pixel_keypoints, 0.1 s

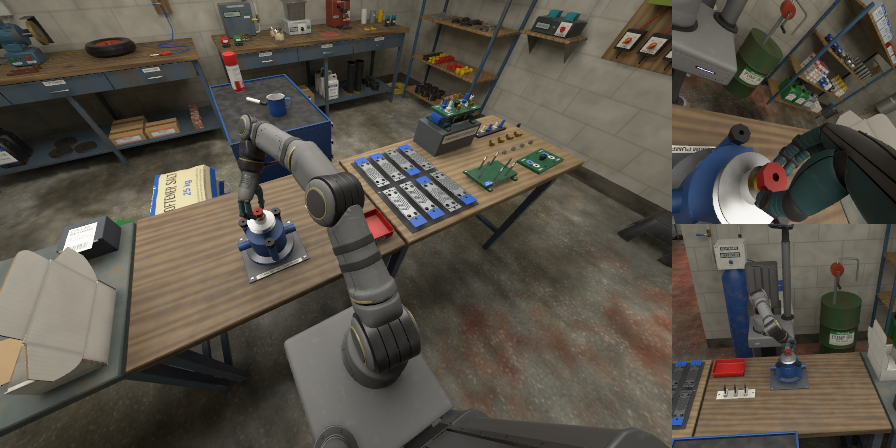R -227 -37 640, 0 62 78, -35 73 -58, 28, tips 16 18 105, 19 59 105, 6 59 105. Base. Camera 659, 0 -63 -78

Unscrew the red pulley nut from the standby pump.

R407430501429472498411486503t499495500i500506500m500505500 B500500500
